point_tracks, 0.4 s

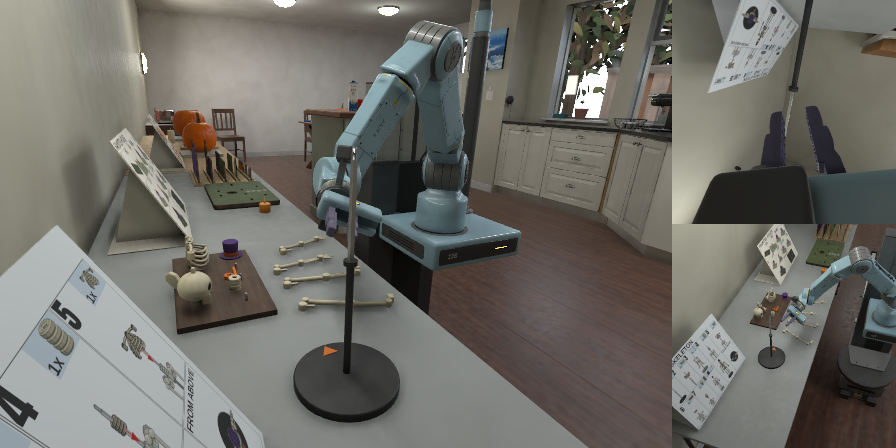R -1 8 573, -1 49 -87, 93 33 17, 22. Camera 363, 2 -95 -31
0: (335.0, 194.6, 0.678)
1: (321.1, 224.1, 0.570)
2: (346.9, 233.1, 0.577)

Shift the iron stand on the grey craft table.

0: (341.4, 227.5, 0.615)
1: (326.2, 259.8, 0.503)
2: (357.7, 260.9, 0.503)
